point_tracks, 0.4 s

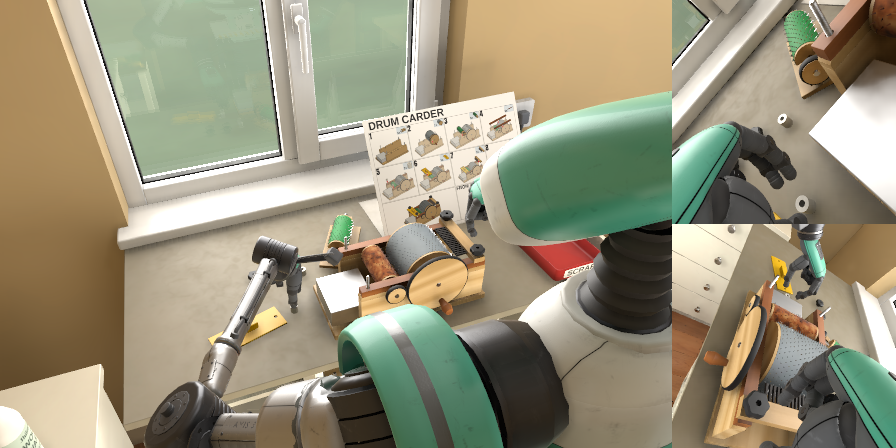R 302 12 1037, 6 81 59, -100 6 1, 22, tips 15 21 125, 16 72 125, 6 44 75, -10 40 66, -22 40 59. L -89 149 1086, 3 81 58, 5 58 -81, 30, tips 15 -25 124, 23 -69 125, 6 -69 125, -10 -40 66, -21 -39 60. Base. Camera 1655, -5 -80 -59
0: (492.8, 177.7, 0.967)
1: (495.8, 228.4, 1.037)
2: (475.0, 229.7, 1.038)
3: (0.015, 0.021, 0.125)
4: (0.016, 0.072, 0.125)
5: (0.006, 0.044, 0.075)
6: (-0.010, 0.040, 0.066)
7: (-0.022, 0.040, 0.059)
10: (288.0, 249.4, 1.016)
11: (292.5, 302.4, 1.066)
12: (292.8, 286.0, 1.106)
13: (0.015, -0.025, 0.124)
14: (0.023, -0.069, 0.125)
15: (0.006, -0.069, 0.125)
16: (-0.010, -0.040, 0.066)
17: (-0.021, -0.039, 0.060)
base: (0.000, 0.000, 0.000)

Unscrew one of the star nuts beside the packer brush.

0: (485.8, 178.0, 0.961)
1: (489.4, 228.7, 1.032)
2: (468.9, 230.4, 1.031)
3: (0.015, 0.022, 0.125)
10: (288.1, 249.5, 1.016)
11: (292.5, 302.5, 1.066)
12: (292.8, 286.1, 1.106)
16: (-0.010, -0.040, 0.065)
